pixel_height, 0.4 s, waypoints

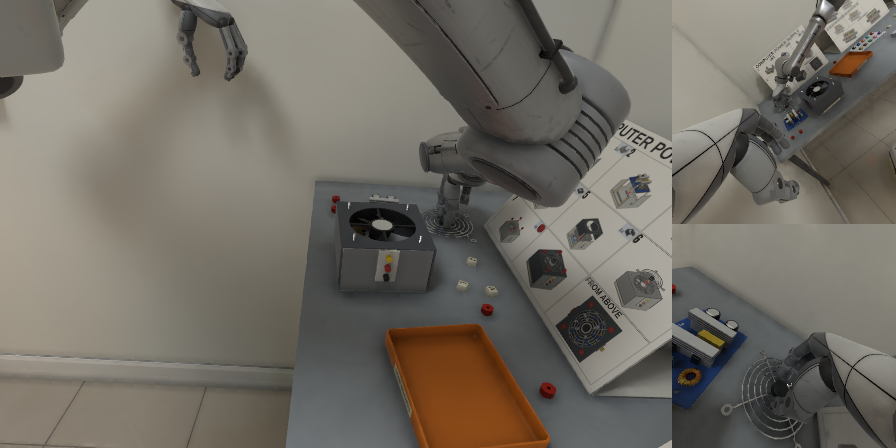R 259 419 773, 1 100 5, 15 -5 99, 28, tips 15 29 134, 26 73 135, 7 73 135, -11 46 61. L -224 168 836, 0 100 0, -100 0 10, 49, tips 13 -18 134, 25 -84 135, 6 -84 135, -11 -84 131. Base. Camera 438, 3 50 86, 100 -7 0

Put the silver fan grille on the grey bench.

R446213026500500500503t500498500i500500500m500502501r500500500 L211069270500500500501t500500500i500500500m500500500r500500500 B500500500
